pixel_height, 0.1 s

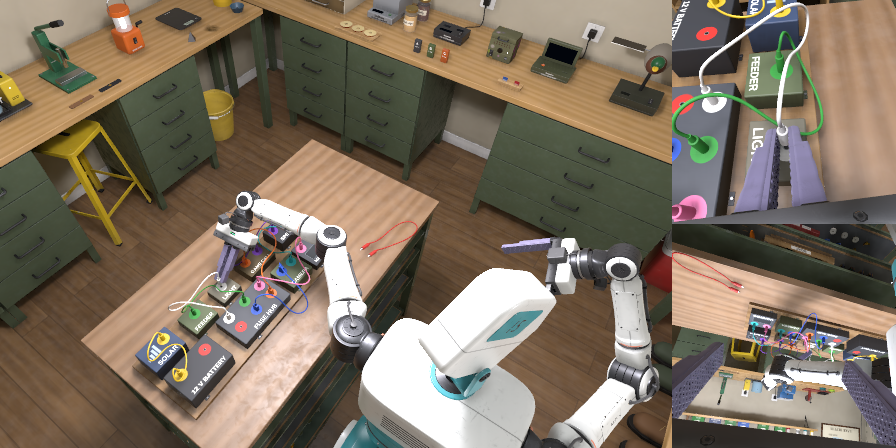R 419 944 633, -72 61 33, -41 0 -91, 128. L -346 1240 795, -35 70 -62, -87 0 49, 11. Base. Camera 1325, 1 77 63, 100 -1 0

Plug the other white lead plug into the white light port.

R501269381 L221278077500500500490 B500500500
